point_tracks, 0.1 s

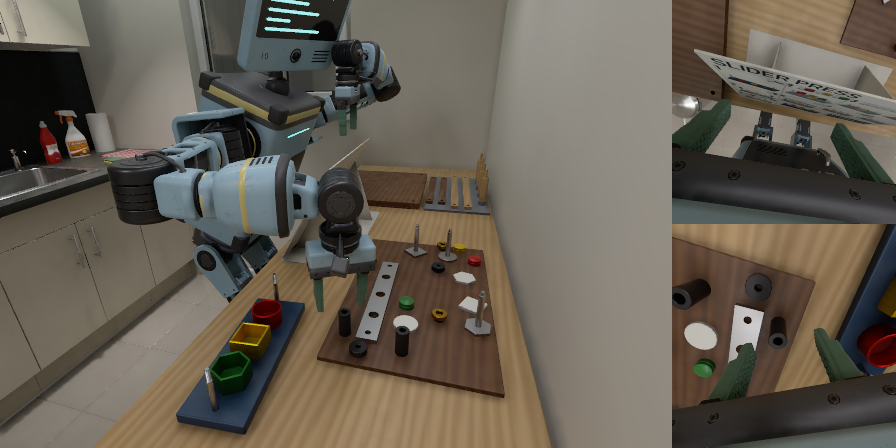R 8 139 654, 1 88 47, -98 11 -19, 64. L 38 -293 1106, 3 92 39, -29 38 -88, 110. Base. Camera 478, -3 -92 -39
0: (339.2, 243.1, 0.597)
1: (361.8, 296.3, 0.662)
2: (316.5, 303.2, 0.646)
10: (346.8, 85.5, 1.059)
11: (341.7, 130.7, 1.049)
12: (352.7, 124.3, 1.163)
base: (0.000, 0.000, 0.000)

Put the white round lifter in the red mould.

0: (368.6, 241.8, 0.613)
1: (386.7, 294.0, 0.679)
2: (345.3, 304.3, 0.652)
10: (346.8, 85.5, 1.060)
11: (341.7, 130.7, 1.049)
12: (352.7, 124.3, 1.164)
